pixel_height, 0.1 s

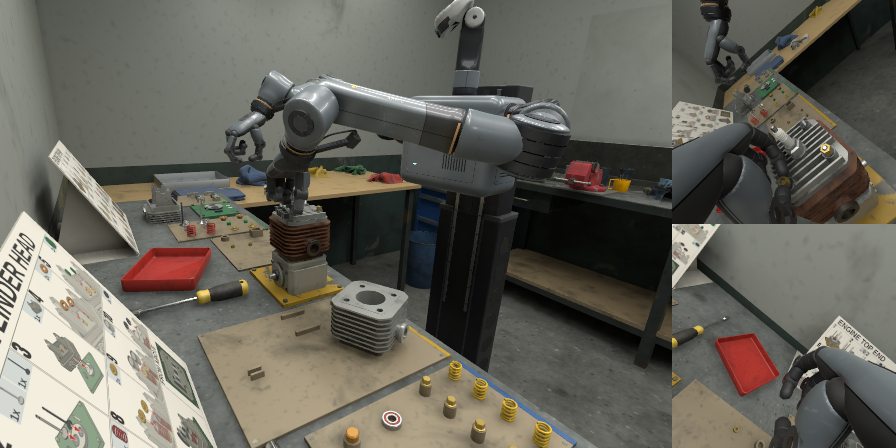R -238 143 986, 0 100 0, -83 1 -56, 9, tips 17 28 107, 26 64 109, 6 43 74, -13 40 67. L -82 202 715, -1 100 0, 51 0 -86, 0, tips 17 -37 108, 25 -62 109, 6 -44 75, -13 -40 67. Base. Camera 379, 1 29 96, 100 -4 0

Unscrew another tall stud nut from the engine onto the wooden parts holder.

R244162236t500499500i500500500m500500500r500500499 L291213177500490500500t500498497i500505498m500500498r500500498 B500500500
